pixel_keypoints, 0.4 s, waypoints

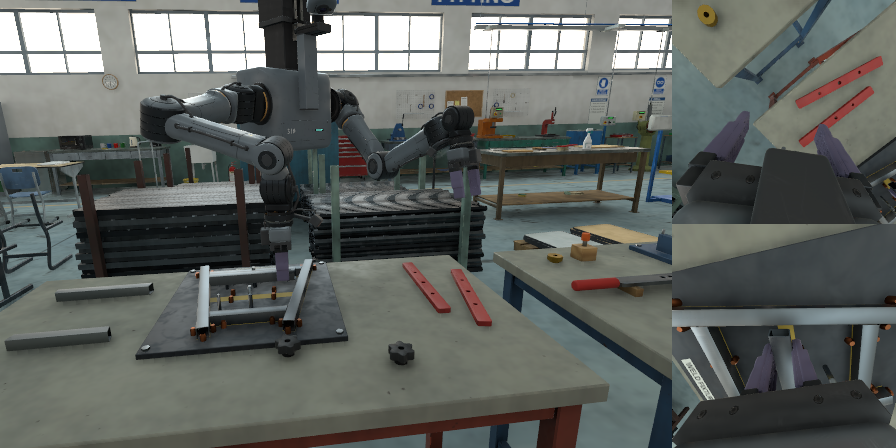R -129 119 955, 2 97 25, 13 25 -96, 24. L 371 -89 1103, 15 99 4, -68 13 -72, 94. Base. Camera 409, -2 -97 -25

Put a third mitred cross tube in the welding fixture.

R443504502445572489445576514 L624388500620454500638450500 B500500500
